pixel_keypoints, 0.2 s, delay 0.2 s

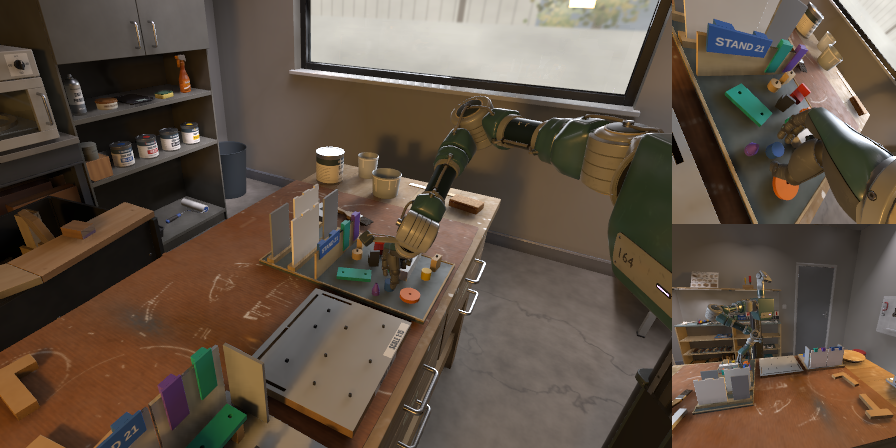R 138 134 1013, -3 87 49, -8 -49 87, 37, tips 15 21 124, 24 72 126, 6 73 125, -10 40 66, -21 39 60. Base. Camera 656, 2 -87 -49

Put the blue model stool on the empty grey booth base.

R558522505556595501552571508t500500500i500500500m500499500r500500500l501500500 B500500500
